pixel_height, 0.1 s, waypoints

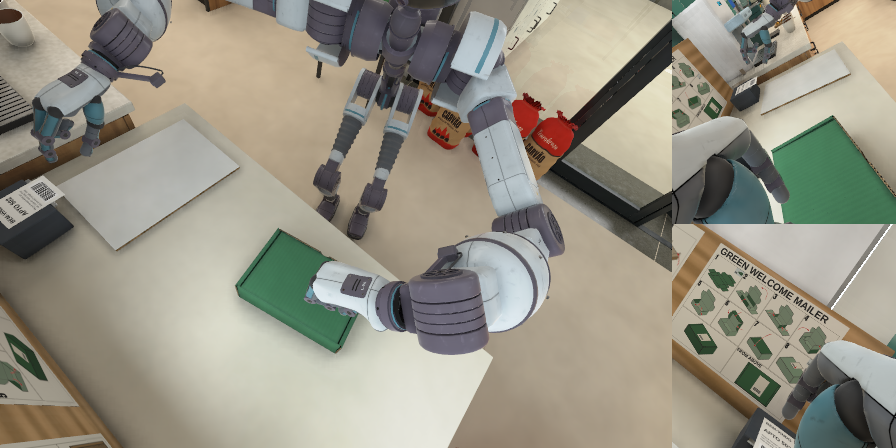R -456 579 463, -27 86 -44, -41 -52 -75, 29, tips 22 24 153, 22 92 155, 8 54 93. L 90 576 175, -2 100 1, 92 2 -39, 11, tips 21 -36 153, 23 -80 155, 8 -54 93. Base. Camera 740, 14 85 50, 99 -16 0

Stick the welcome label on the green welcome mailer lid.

R059143159496513500501t500500500i500500500m500500500 L334306166499510501501t500501500i500500501m500500500 B500500500
